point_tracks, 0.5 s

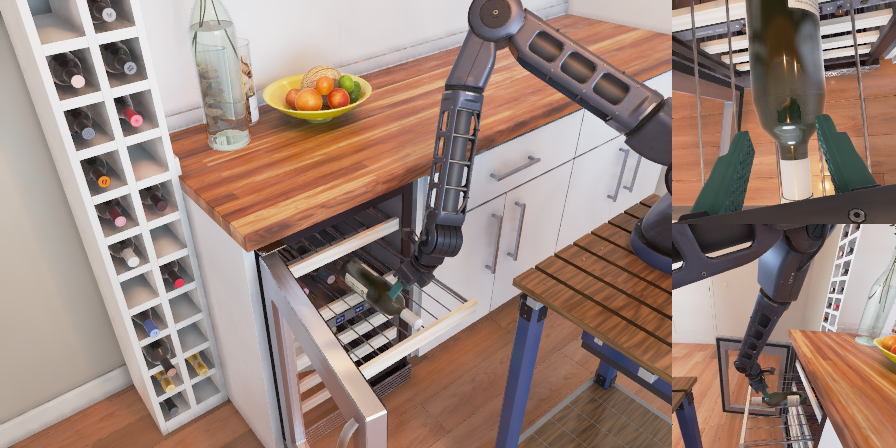R 168 169 1489, -34 60 72, 73 -32 60, 49. Camera 1651, -4 -83 -56
0: (420.3, 262.6, 1.402)
1: (390.8, 293.3, 1.468)
2: (408.3, 283.0, 1.509)

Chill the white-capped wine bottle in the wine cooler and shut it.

0: (449.5, 297.9, 1.331)
1: (426.6, 324.6, 1.415)
2: (431.2, 320.2, 1.427)
